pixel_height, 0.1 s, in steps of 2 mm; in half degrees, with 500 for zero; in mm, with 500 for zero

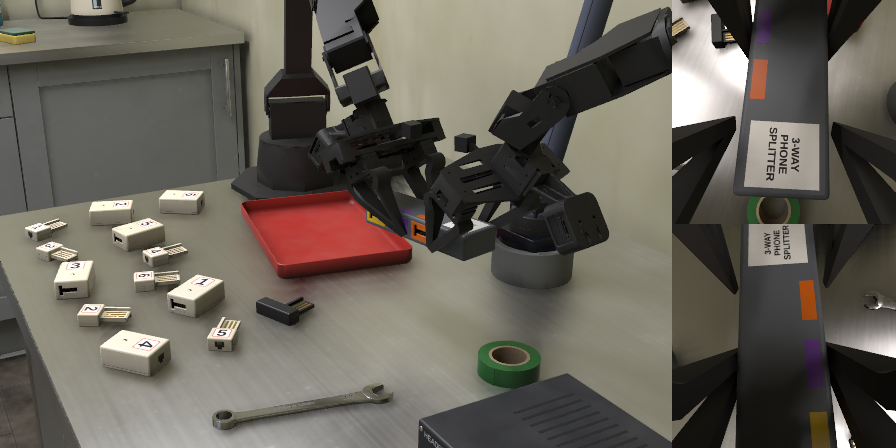R 82 342 906, 35 83 -43, -77 0 -63, 48. L 124 341 855, -35 84 41, 77 1 63, 66. Camera 1312, 0 36 93, 100 1 0

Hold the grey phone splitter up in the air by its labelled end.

R414220485500500500495 L459236485500500500492
